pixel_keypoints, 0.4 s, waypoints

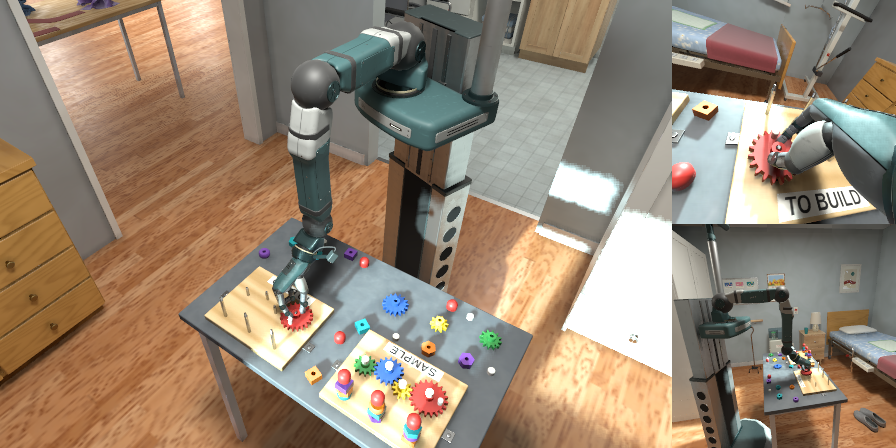R -103 223 1200, 18 91 37, -89 31 -32, 8, tips 16 30 124, 16 62 126, 7 45 65. Base. Camera 1020, -2 -74 -67

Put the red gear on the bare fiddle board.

R448569504465626505453635503t500498500i500501500m500500500 B500500500
